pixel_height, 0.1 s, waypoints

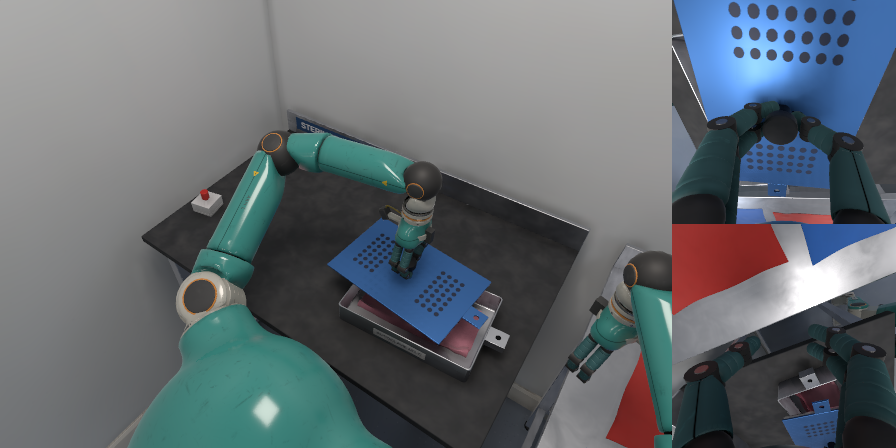R 429 759 404, 0 100 0, -84 0 -55, 52, tips 0 -35 146, 12 34 146, -12 34 147. L 135 786 646, -2 100 -3, 67 4 75, 11, tips 0 15 145, 12 -13 146, -12 -15 146. Base. Camera 895, -2 71 70, 100 3 0

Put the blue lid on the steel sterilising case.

R592359136500500500499t500500500i500500500m500500500 L416277110499490499489t500484493i500513494m500514494 B500500500
